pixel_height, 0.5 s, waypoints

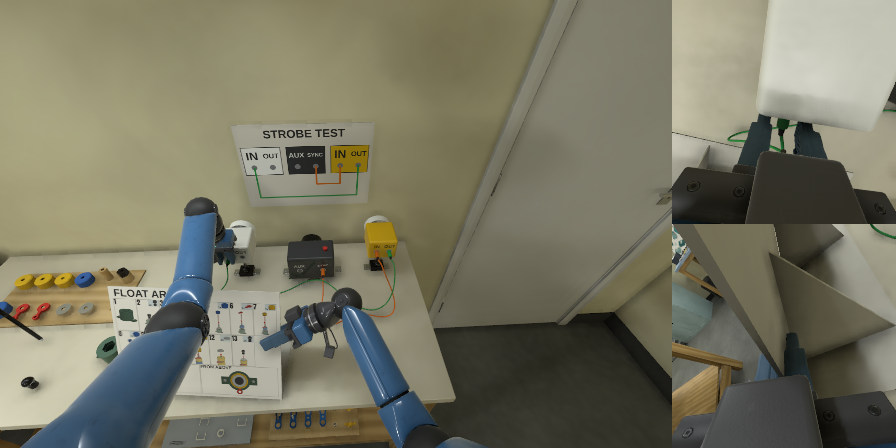R -170 693 329, -88 43 -22, 4 50 86, 7. L -345 685 593, -1 99 14, 100 0 5, 27. Base. Camera 841, 0 67 74, 100 0 0

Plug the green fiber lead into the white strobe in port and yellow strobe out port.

R266341148499500500493 L215237264521500501500 B500500500
